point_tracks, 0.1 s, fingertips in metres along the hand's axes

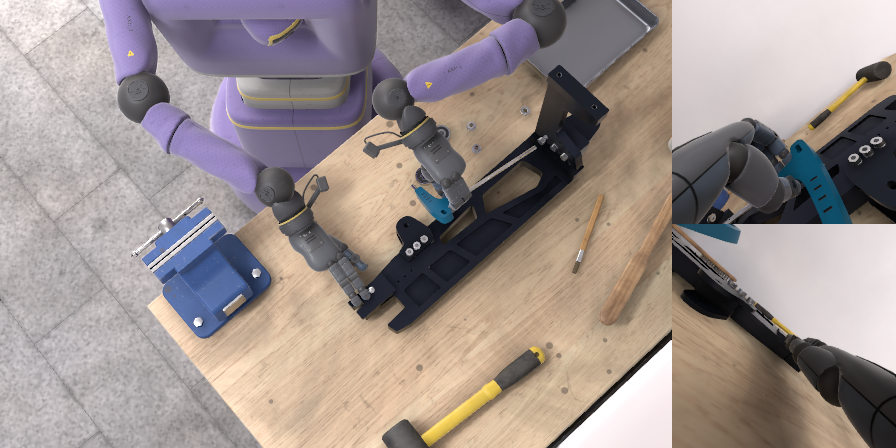R 7 90 1763, 31 62 72, 47 56 -68, 26, tips 51 88 63, 26 130 84, 7 130 84. L 200 -43 1682, 35 63 69, -55 -45 70, 11, tips 17 -25 105, 26 -51 106, 7 -51 106. Camera 1672, -8 -34 -94
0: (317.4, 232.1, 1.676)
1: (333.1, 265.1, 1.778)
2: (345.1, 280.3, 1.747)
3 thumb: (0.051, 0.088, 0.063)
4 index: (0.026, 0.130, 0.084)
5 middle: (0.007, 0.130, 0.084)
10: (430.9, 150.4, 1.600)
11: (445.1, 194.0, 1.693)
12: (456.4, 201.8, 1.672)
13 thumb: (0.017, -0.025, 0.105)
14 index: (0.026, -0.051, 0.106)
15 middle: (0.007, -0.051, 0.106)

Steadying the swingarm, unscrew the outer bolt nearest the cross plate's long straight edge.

0: (318.2, 236.3, 1.686)
1: (333.4, 268.8, 1.787)
2: (341.5, 279.6, 1.768)
3 thumb: (0.051, 0.089, 0.063)
4 index: (0.023, 0.117, 0.096)
5 middle: (0.004, 0.117, 0.096)
10: (445.8, 157.1, 1.570)
11: (443.4, 188.5, 1.681)
12: (450.7, 196.3, 1.672)
13 thumb: (0.020, -0.062, 0.086)
14 index: (0.026, -0.027, 0.090)
15 middle: (0.007, -0.037, 0.098)
